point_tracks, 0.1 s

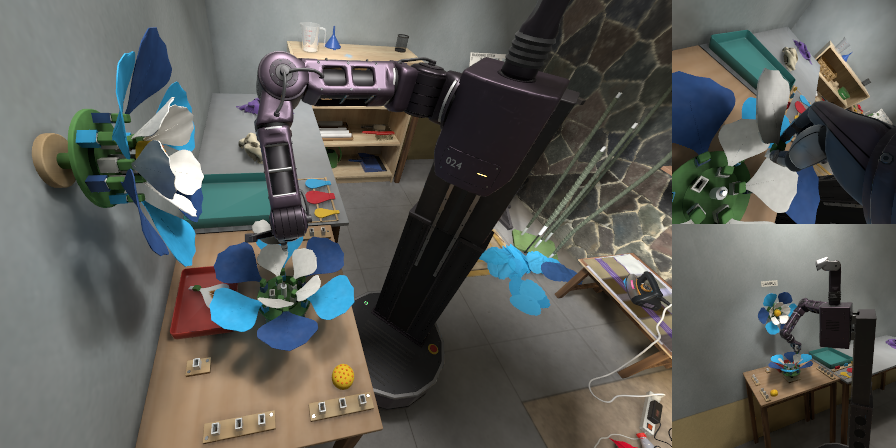R -131 50 764, -7 70 72, -16 -72 68, 4, tips 13 27 104, 13 50 106, 5 38 55, -9 35 49, -18 35 44. Base. Camera 809, 10 -71 -70
0: (280.9, 208.1, 0.679)
1: (283.8, 246.1, 0.756)
2: (283.4, 239.1, 0.772)
3: (0.013, 0.027, 0.104)
4: (0.013, 0.050, 0.106)
5: (0.005, 0.038, 0.055)
6: (-0.009, 0.035, 0.049)
7: (-0.018, 0.035, 0.044)
base: (0.000, 0.000, 0.000)

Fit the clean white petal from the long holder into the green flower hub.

0: (269.3, 226.2, 0.663)
1: (272.8, 263.1, 0.741)
2: (272.5, 256.8, 0.754)
3: (0.013, 0.035, 0.102)
4: (0.014, 0.042, 0.104)
